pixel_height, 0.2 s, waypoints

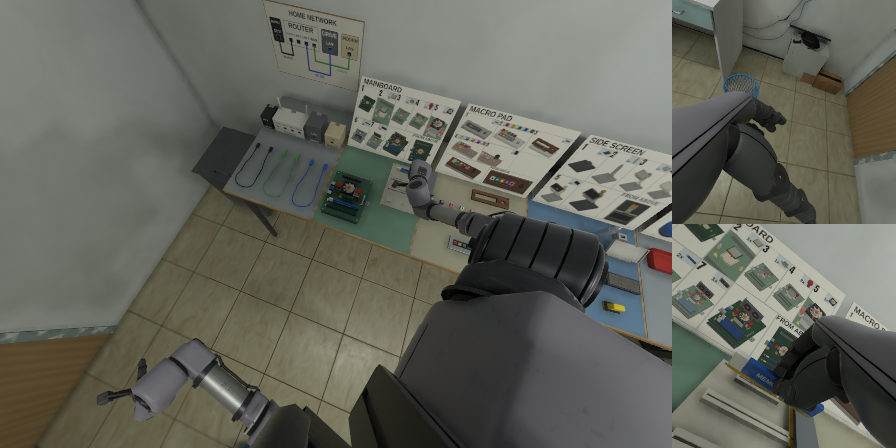R 330 829 566, 11 90 42, 32 -43 84, 0, tips 14 39 123, 21 55 125, 5 54 125, -12 42 56, -28 40 51. L -512 710 -183, -70 65 30, 2 -41 91, 96, tips 15 12 123, 26 -105 124, 5 -106 125, -16 -106 122, -40 -102 103. Base. Camera 925, 0 93 36, 100 0 0

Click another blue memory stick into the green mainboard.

R410171096500500500499t508543471i498476488m500477485r500500500l500500500 L142384216 B513506487
